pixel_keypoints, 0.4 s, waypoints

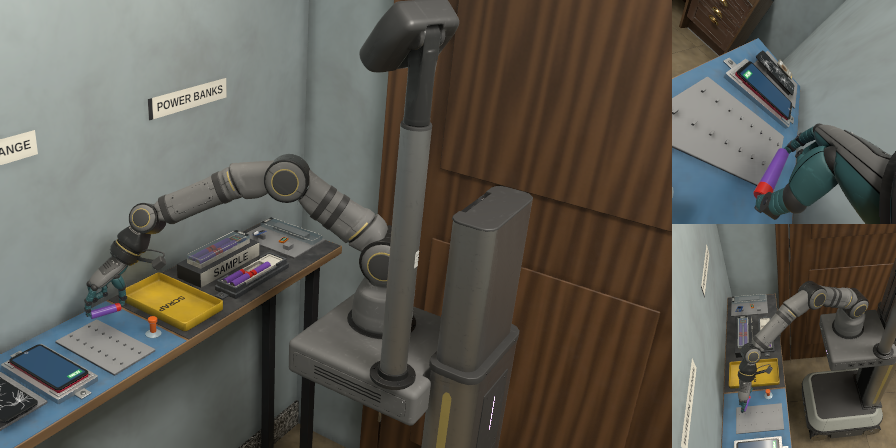R -496 178 1662, -11 85 51, -81 22 -54, 40, tips 12 5 104, 12 76 105, 6 37 53. Base. Camera 953, 5 -90 -43

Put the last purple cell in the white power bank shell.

R300530528317598518297598537t501520498i501479499m500500500 B500500500
